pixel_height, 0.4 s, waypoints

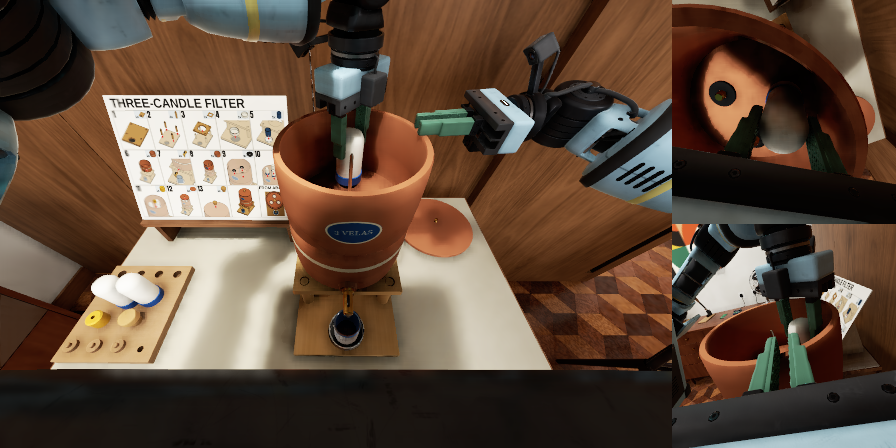R 136 169 334, -100 5 -2, -2 0 100, 12. L 25 216 356, 0 100 -1, 65 1 76, 47. Base. Head 0 51. Camera 556, 0 78 63, 100 0 0

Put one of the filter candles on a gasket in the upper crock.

R423125384499500499500 L349144339499559499497
